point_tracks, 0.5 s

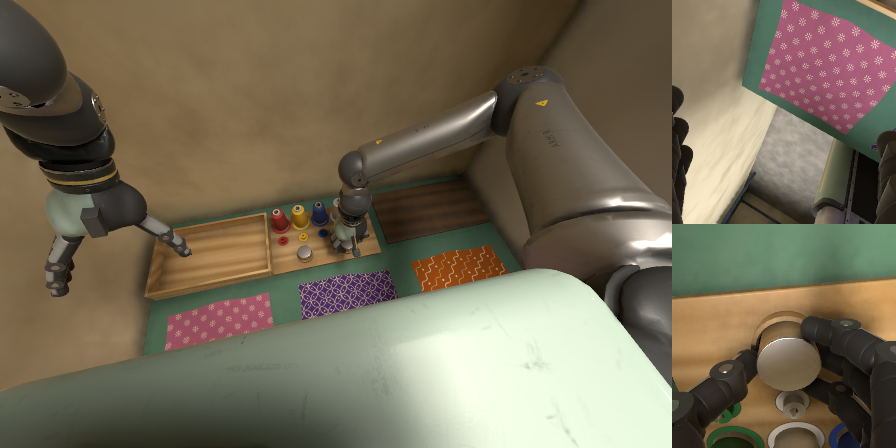R 40 58 714, -1 49 87, -98 17 -11, 37, tips 0 -25 145, 23 20 146, 0 30 147, -23 19 145. L -336 60 363, -22 76 60, 82 -18 54, 126, tips 0 76 145, 23 -74 147, 0 -74 147, -23 -74 147. Base. Head -12 60. Camera 1493, 0 -50 -87
0: (350.1, 222.5, 0.610)
1: (356.1, 239.5, 0.717)
2: (338.7, 242.8, 0.711)
3: (0.000, -0.025, 0.145)
4: (0.023, 0.020, 0.146)
5: (0.000, 0.030, 0.147)
6: (-0.023, 0.019, 0.145)
10: (96.6, 198.5, 0.291)
11: (181.3, 248.9, 0.402)
12: (61.0, 273.8, 0.324)
13: (0.000, 0.076, 0.145)
14: (0.023, -0.074, 0.147)
15: (0.000, -0.074, 0.147)
16: (-0.023, -0.074, 0.147)
base: (0.000, 0.000, 0.000)
head: (-0.209, 1.046)

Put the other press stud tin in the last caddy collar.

0: (350.3, 222.6, 0.610)
1: (356.7, 239.6, 0.718)
2: (338.5, 243.0, 0.711)
3: (0.000, -0.026, 0.145)
4: (0.023, 0.021, 0.146)
5: (0.000, 0.031, 0.147)
6: (-0.023, 0.020, 0.145)
10: (96.8, 198.4, 0.291)
11: (181.5, 248.8, 0.403)
12: (61.1, 273.7, 0.324)
